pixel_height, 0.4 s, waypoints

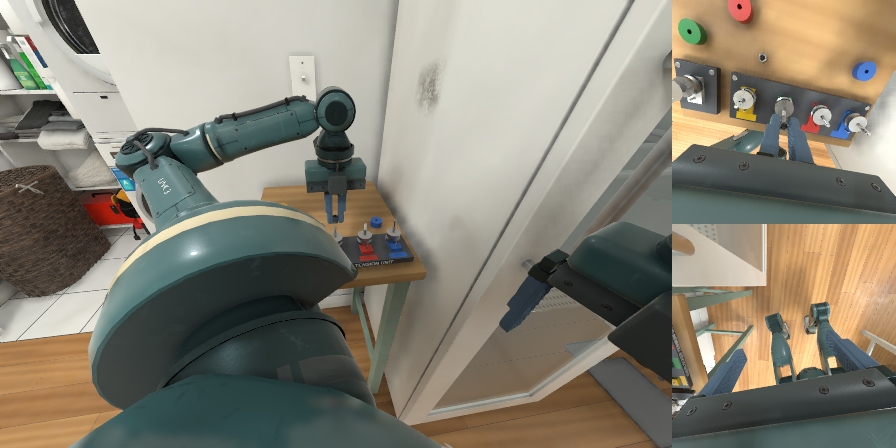R 205 210 72, 0 100 0, 43 0 -90, 110. L -2 272 401, 0 100 0, 99 0 14, 13. Base. Head 65 36. Camera 377, 0 59 81, 100 0 0

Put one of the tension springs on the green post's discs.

R588381167 L334217101500500501495 B500500500 E500500
